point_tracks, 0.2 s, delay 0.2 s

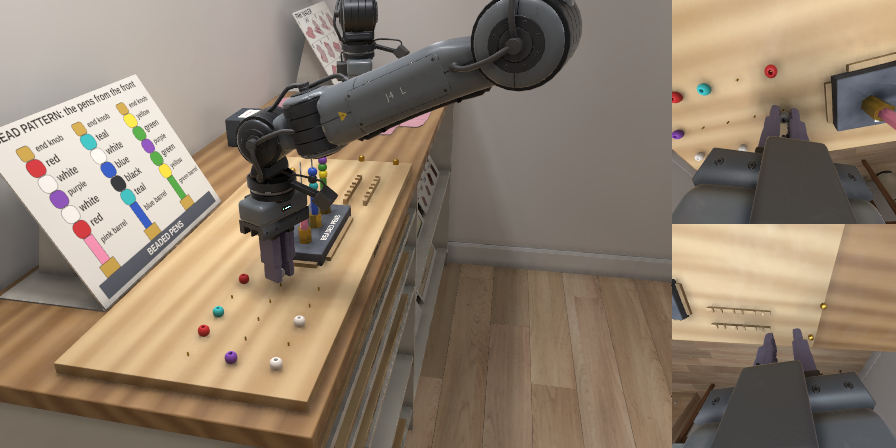R 51 -228 1317, 4 90 43, -1 -43 90, 26. L -85 68 936, 3 91 42, 64 -35 69, 15. Base. Camera 502, -4 -91 -42
0: (358.0, 57.4, 1.265)
1: (359.5, 118.0, 1.296)
2: (358.6, 112.2, 1.337)
10: (272.1, 194.7, 0.885)
11: (286.3, 263.9, 0.948)
12: (270.1, 273.1, 0.924)
base: (0.000, 0.000, 0.000)

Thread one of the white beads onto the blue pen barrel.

0: (357.9, 57.4, 1.265)
1: (359.4, 118.0, 1.296)
2: (358.6, 112.2, 1.337)
10: (273.8, 133.6, 0.871)
11: (287.4, 208.4, 0.933)
12: (272.8, 215.4, 0.911)
